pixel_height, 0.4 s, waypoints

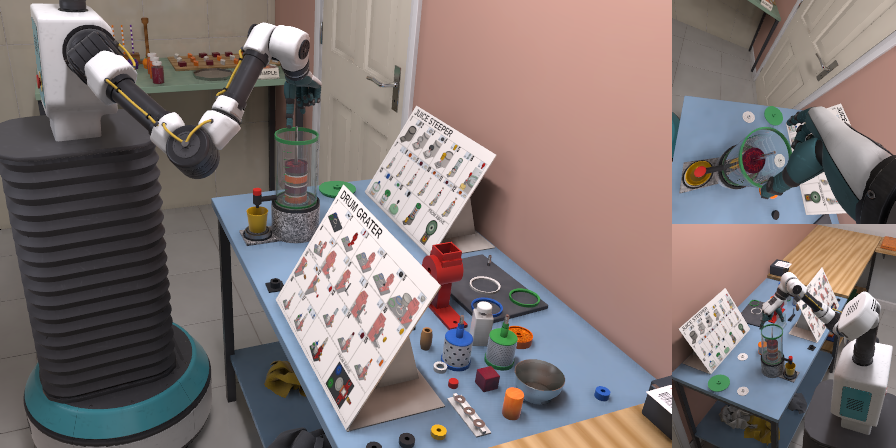R -78 501 1575, 0 100 0, 23 0 97, 72, tips 15 -12 123, 16 106 123, 6 43 78, -10 40 66, -21 39 60. Base. Camera 822, 2 45 89, 100 -4 0

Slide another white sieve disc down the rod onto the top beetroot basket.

R297116321500500500496t500507500i499492500m500501496r500500500l500500500 B500500500
